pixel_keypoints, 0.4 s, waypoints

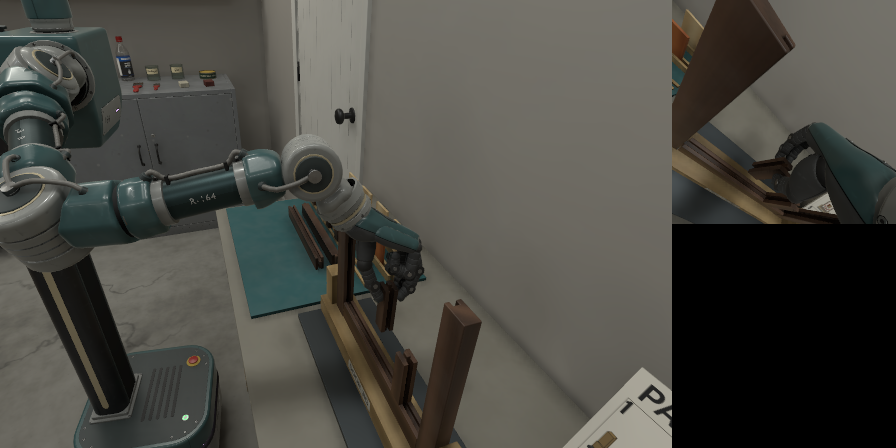R 77 97 578, 7 96 28, 94 -16 29, 15, tips 15 31 124, 23 62 125, 6 61 126, -10 42 56, -22 42 51. Base. Camera 571, 1 -86 -51

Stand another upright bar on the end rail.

R542519494539639497552634490t501514496i499495499m500493497r500500500l500500500 B500500500
